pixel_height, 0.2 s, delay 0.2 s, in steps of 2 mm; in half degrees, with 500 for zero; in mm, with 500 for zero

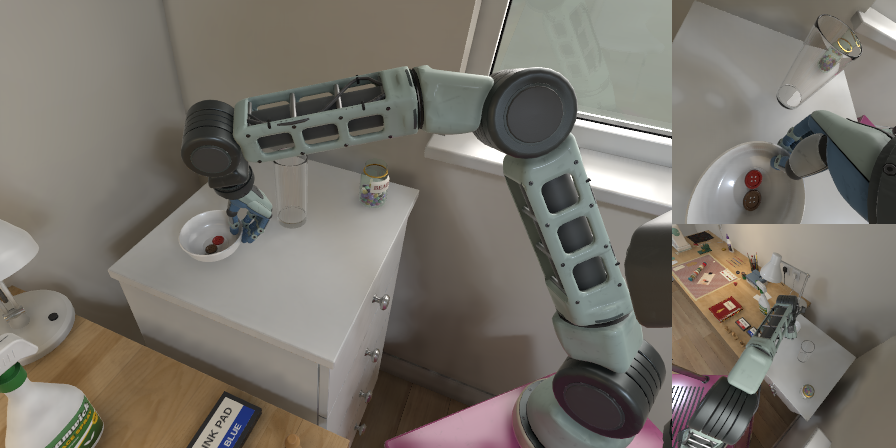R -153 527 582, -37 92 -10, 77 36 53, 0, tips 14 33 104, 18 44 105, 5 44 105, -11 39 103, -23 41 92. Camera 1465, 2 66 75, 100 -4 0

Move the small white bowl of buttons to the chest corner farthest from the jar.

R198227463500499501501t503527486i498483491m499490495r500500500l500500499
